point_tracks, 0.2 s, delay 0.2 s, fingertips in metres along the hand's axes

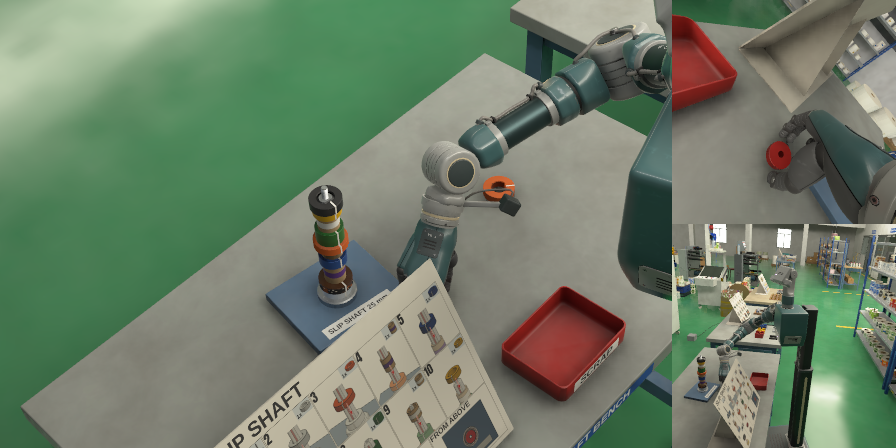R 158 123 1756, 9 68 73, -43 69 -59, 55, tips 15 11 124, 23 81 125, 6 82 125, -10 40 66, -21 39 59. Base. Camera 1396, -8 -68 -73
0: (434.1, 250.9, 1.668)
1: (444.8, 284.2, 1.778)
2: (426.8, 319.2, 1.734)
3 thumb: (0.015, 0.011, 0.124)
4 index: (0.023, 0.081, 0.125)
5 middle: (0.006, 0.082, 0.125)
6 ring: (-0.010, 0.040, 0.066)
7 little: (-0.021, 0.039, 0.059)
base: (0.000, 0.000, 0.000)

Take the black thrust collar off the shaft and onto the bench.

0: (433.4, 220.8, 1.621)
1: (444.4, 257.0, 1.731)
2: (426.0, 292.2, 1.687)
4 index: (0.023, 0.082, 0.125)
5 middle: (0.006, 0.081, 0.125)
